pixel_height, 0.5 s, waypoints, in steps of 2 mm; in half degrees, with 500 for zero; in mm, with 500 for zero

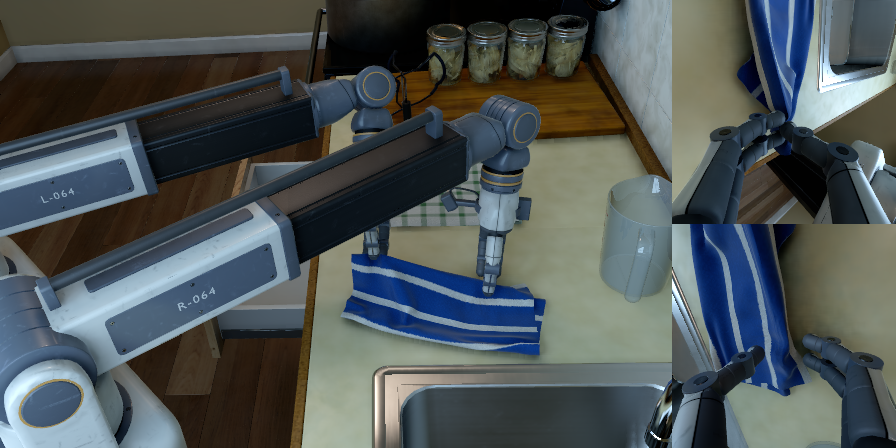R 185 742 804, -9 97 -23, 18 24 95, 40, tips 0 -29 145, 12 28 147, -12 28 146. L 12 697 828, -3 79 -62, -15 -62 -77, 0, tips 0 5 143, 12 -7 146, -12 -6 145. Camera 1693, -4 61 79, 100 7 0

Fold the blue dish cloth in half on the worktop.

R488274476500500500501t500500500i500500500m500500501 L373249498t500491496i500509496m500506498
